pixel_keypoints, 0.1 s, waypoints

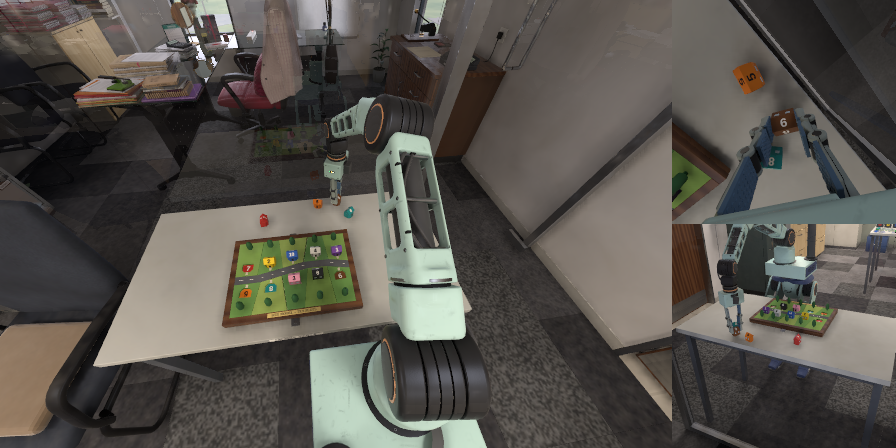R 0 -112 923, -1 63 78, 31 -74 60, 33. Base. Camera 1412, 0 -64 -77

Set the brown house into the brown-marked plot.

R499407462497451469501441462 B500500500
